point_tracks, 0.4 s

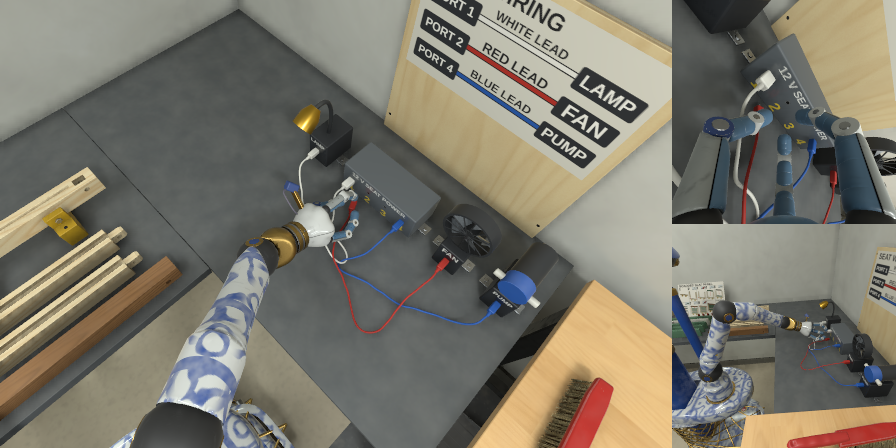R 27 -40 872, 66 -40 64, 75 27 -60, 30, tips 0 -23 146, 20 12 146, -19 12 147. Base. Camera 826, 4 -44 -90
0: (308.5, 227.4, 0.796)
1: (338.5, 201.9, 0.887)
2: (356.3, 207.7, 0.857)
3: (0.000, -0.023, 0.146)
4: (0.020, 0.012, 0.146)
5: (-0.019, 0.012, 0.147)
base: (0.000, 0.000, 0.000)

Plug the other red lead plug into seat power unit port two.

0: (304.8, 229.3, 0.791)
1: (335.3, 203.7, 0.883)
2: (353.2, 209.6, 0.853)
3: (0.000, -0.024, 0.146)
4: (0.021, 0.012, 0.147)
